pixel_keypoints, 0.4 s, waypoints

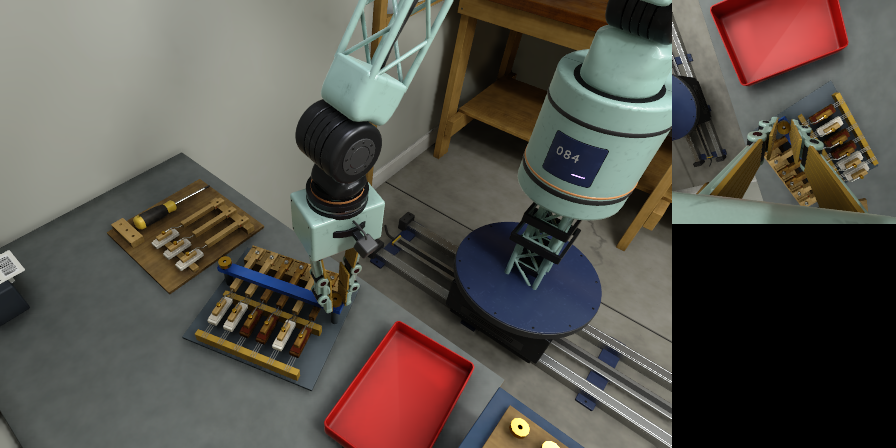R -1 129 838, -1 70 71, -89 31 -32, 25. Base. Camera 785, 1 -70 -72

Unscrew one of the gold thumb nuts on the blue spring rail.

R499540500502594505494615496
